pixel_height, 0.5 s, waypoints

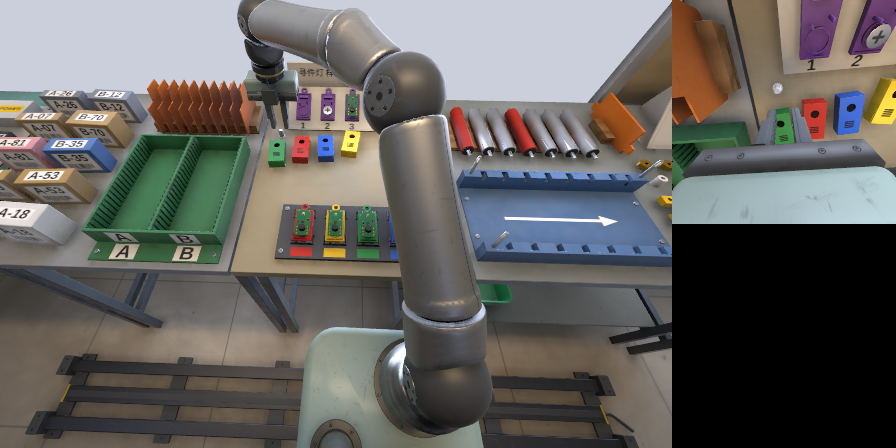R -142 449 594, 0 100 -1, 100 0 -3, 21. Camera 513, 0 84 54, 100 0 0

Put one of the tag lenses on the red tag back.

R278120048501500500500
